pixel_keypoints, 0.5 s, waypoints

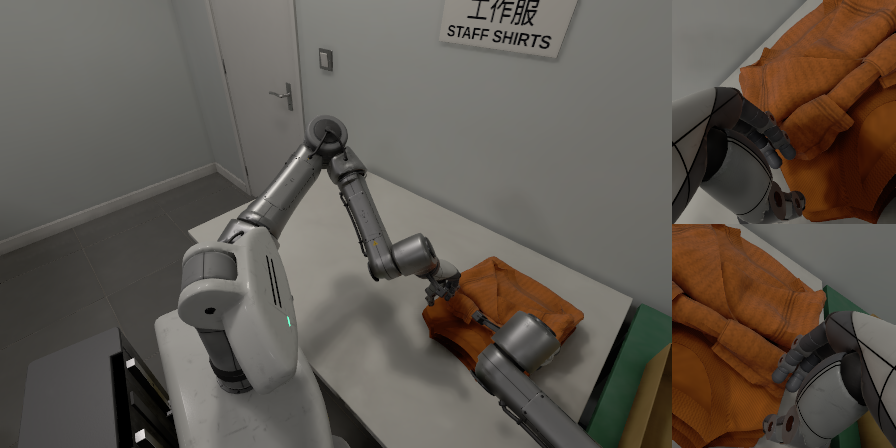R 403 305 723, 2 78 63, 85 -35 40, 32, tips 15 27 134, 25 75 135, 6 75 135, -11 76 131. L 273 197 866, 1 78 63, -85 33 -40, 32, tips 15 -26 134, 25 -75 135, 6 -75 135, -11 -76 132. Base. Camera 792, -2 -78 -63

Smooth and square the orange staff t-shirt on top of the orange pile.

R695667519668721518685700520t500500500i500500500m500500500r500500500 L607571517592623516608608518t500500500i500500500m500500500r500500500 B500500500
